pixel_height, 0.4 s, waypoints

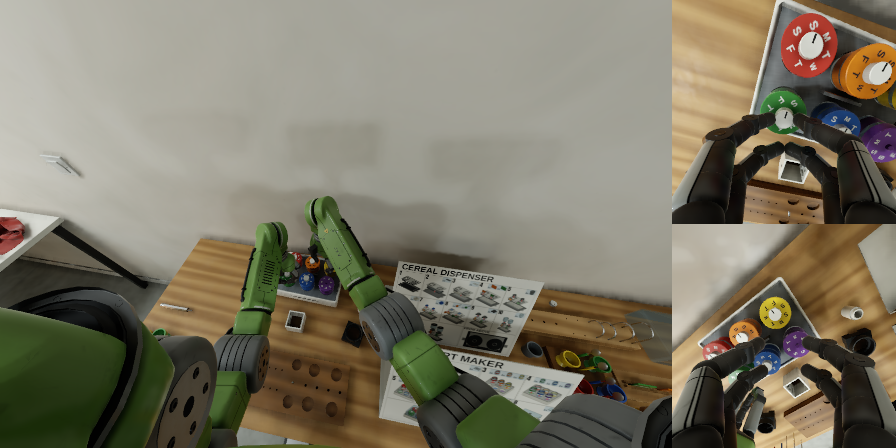R -35 685 401, 0 100 0, 70 0 -72, 40, tips 18 -28 147, 18 28 147, -18 28 147, -18 -28 147. L -182 761 378, 0 100 0, 100 0 8, 17, tips 18 16 146, 18 -17 146, -18 -6 143, -18 8 143. Base. Camera 878, 0 77 64, 100 0 0

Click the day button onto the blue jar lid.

R325261192500500500501t500500500i500500500m500500500r500500500 L286277111500499500485t500494498i500509497m500500500r500500500 B500500500
